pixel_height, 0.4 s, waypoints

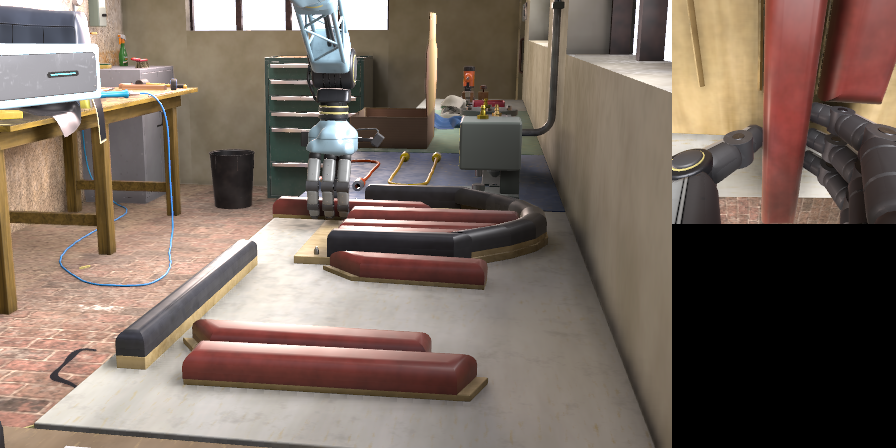R -9 352 1751, -2 100 -5, -15 -5 -99, 40, tips 0 -32 174, 30 32 177, 0 31 177, -30 31 177. Camera 394, 0 22 98, 100 0 0

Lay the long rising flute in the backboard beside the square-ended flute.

R331207038500500500485t500513496i500492498m500492498r500493498
